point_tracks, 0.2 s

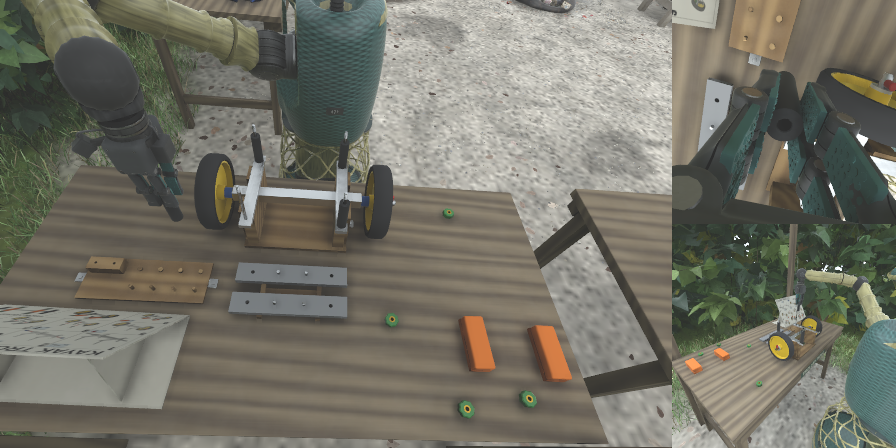R -323 -59 594, -8 57 81, 2 -82 58, 19. Base. Camera 768, 8 -57 -82
0: (135.5, 141.6, 0.496)
1: (159.6, 199.6, 0.583)
2: (166.4, 184.0, 0.605)
base: (0.000, 0.000, 0.000)

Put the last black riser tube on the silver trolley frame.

0: (164.3, 115.3, 0.485)
1: (185.7, 176.5, 0.574)
2: (190.3, 164.8, 0.591)
